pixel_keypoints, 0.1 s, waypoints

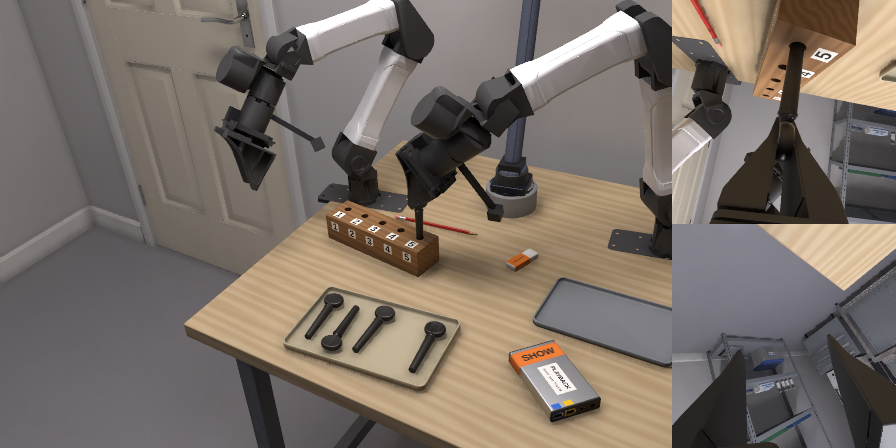R -160 -83 1335, -41 91 9, 31 23 -92, 75. L 139 -37 1228, -55 35 76, -57 50 -65, 9. Camera 779, -11 -83 -54

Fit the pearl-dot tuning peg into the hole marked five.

R441347500411428500421441500 L626439507576482509581473504
